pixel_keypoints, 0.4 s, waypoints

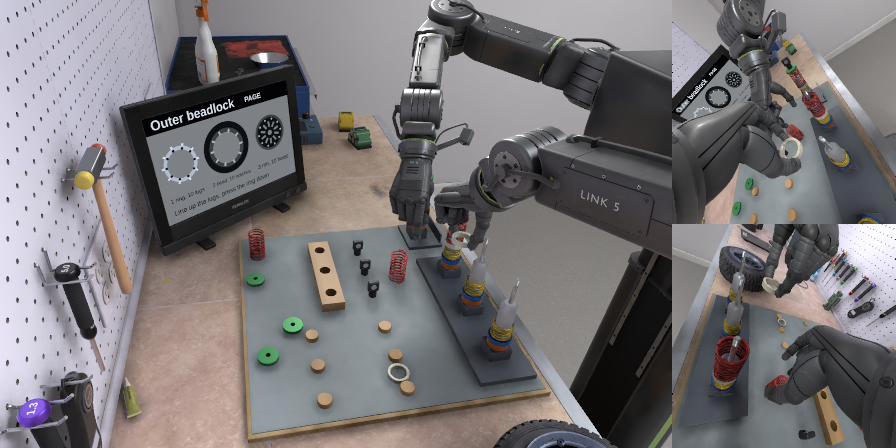R 147 5 839, 14 85 51, -36 52 -77, 28, tips 12 11 105, 12 67 105, 6 37 58, -8 36 51, -18 34 46. L 188 15 723, 2 80 60, 45 53 -72, 18, tips 12 -17 104, 12 -57 105, 6 -38 53, -8 -36 48, -18 -35 43. Base. Camera 601, 3 -82 -57

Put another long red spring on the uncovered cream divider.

R557442530567521526556545525t500499500i501500500m500500504r500498504l501499503 L665395508656506515647495500t500492499i501508498m500500500r500500500l501501500 B500500500
